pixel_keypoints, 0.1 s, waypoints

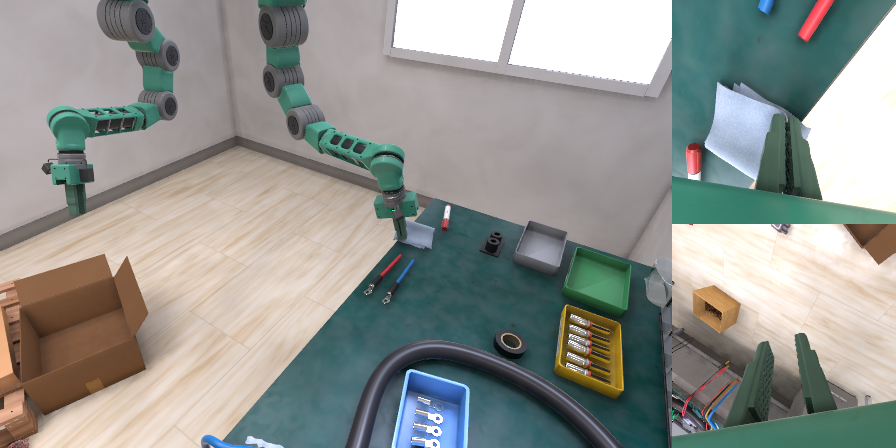R -711 -24 1059, -1 98 17, -6 -17 98, 24. L 194 44 1108, 25 84 48, -92 6 38, 2. Base. Camera 1439, 3 -82 -57

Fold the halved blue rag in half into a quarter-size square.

R239420500237487496249484504 L551459503564515486568514487 B500500500
